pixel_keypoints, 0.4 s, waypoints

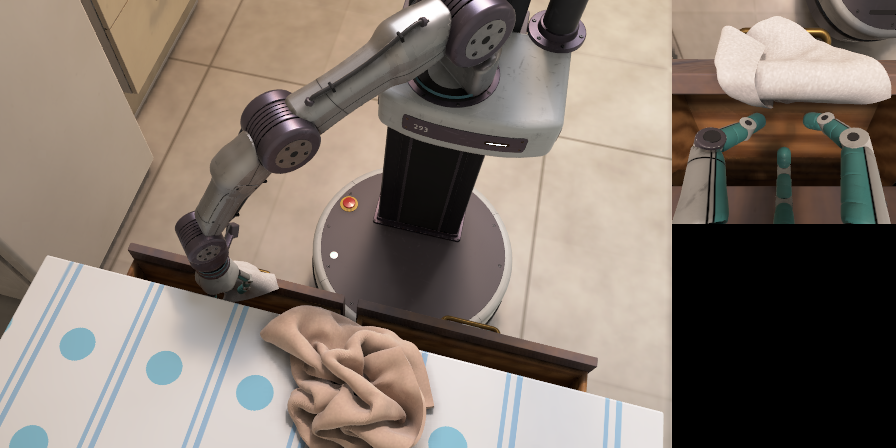R -208 130 1146, 1 48 88, 71 61 -35, 42, tips 0 -27 123, 24 14 123, -24 14 123. Camera 1639, -1 -48 -88

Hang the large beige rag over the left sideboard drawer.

R377558493377581495401617493t500496500i504502500m496503500
